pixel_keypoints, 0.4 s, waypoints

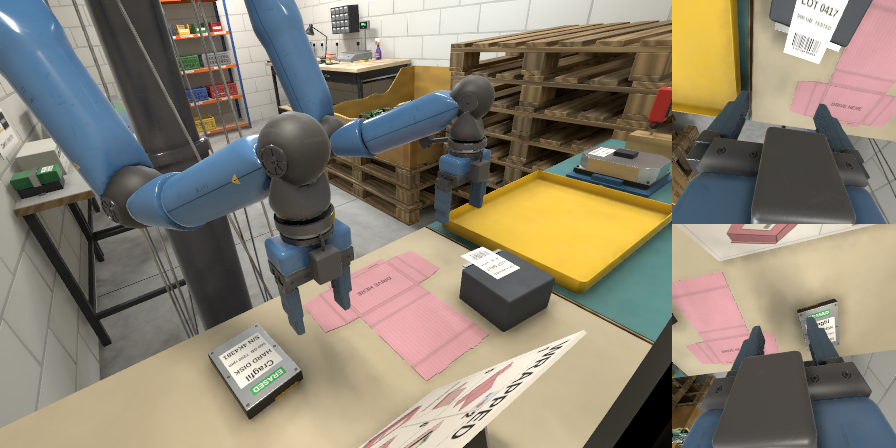R -22 116 467, 10 86 49, -83 34 -44, 61. L 260 -32 725, 8 86 51, -83 34 -44, 94. Base. Camera 504, -9 -86 -50

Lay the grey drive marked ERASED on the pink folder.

R439528591461626545448632614 L596438419574526451608516402 B500500500
